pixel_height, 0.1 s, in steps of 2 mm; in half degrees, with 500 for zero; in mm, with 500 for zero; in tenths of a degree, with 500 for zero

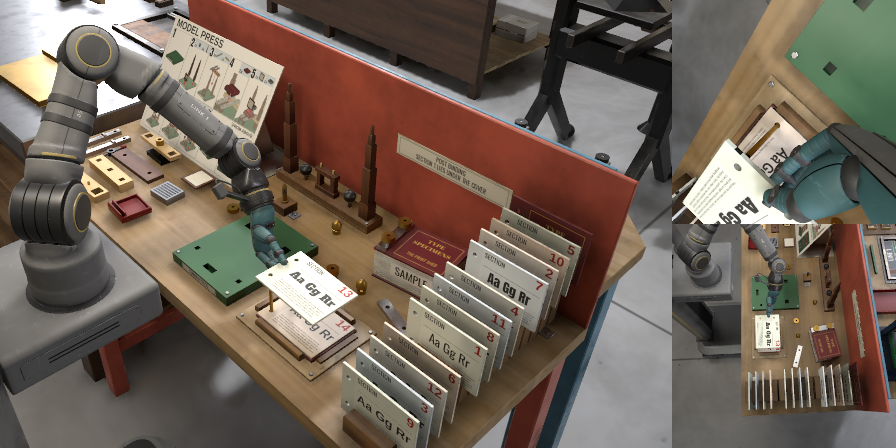R -75 784 926, 58 7 -81, -10 99 1, 0, tips 13 34 104, 17 45 105, 4 45 105. Base. Camera 1765, 2 60 80, 100 -3 0

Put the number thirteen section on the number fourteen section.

R282264488500500500500t503532481i498479488m500488493 B500500500
